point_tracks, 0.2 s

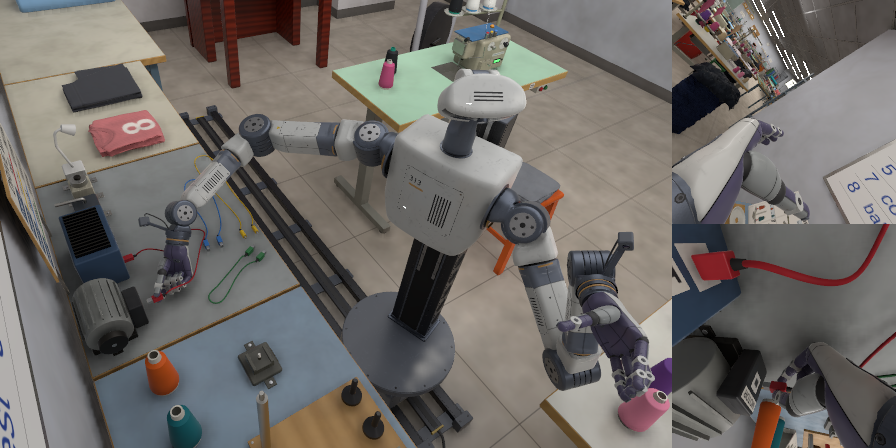R -458 184 1183, -14 75 -65, 1 66 76, 2, tips 15 35 125, 16 58 126, 7 45 64, -10 43 56, -22 41 52. L 390 193 675, -77 30 -57, -61 -60 52, 96, tips 15 12 123, 21 -106 124, 4 -106 125, -13 -107 122, -28 -104 102. Base. Camera 1851, 8 -70 -71
0: (175.2, 257.0, 1.260)
1: (157.0, 291.7, 1.175)
2: (159.6, 296.1, 1.191)
3: (0.015, 0.035, 0.125)
4: (0.016, 0.058, 0.126)
5: (0.007, 0.045, 0.064)
6: (-0.010, 0.043, 0.056)
7: (-0.022, 0.041, 0.052)
10: (631.0, 319.6, 0.743)
11: (564.2, 325.3, 0.705)
12: (635.5, 384.0, 0.646)
13: (0.015, 0.012, 0.123)
14: (0.021, -0.106, 0.124)
15: (0.004, -0.106, 0.125)
16: (-0.013, -0.107, 0.122)
17: (-0.028, -0.104, 0.102)
base: (0.000, 0.000, 0.000)

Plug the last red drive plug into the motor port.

0: (172.5, 256.6, 1.256)
1: (153.3, 292.0, 1.173)
2: (156.0, 296.1, 1.188)
3: (0.016, 0.044, 0.122)
4: (0.018, 0.049, 0.123)
7: (-0.021, 0.041, 0.052)
10: (631.0, 319.5, 0.743)
11: (564.3, 325.2, 0.705)
12: (635.6, 384.0, 0.646)
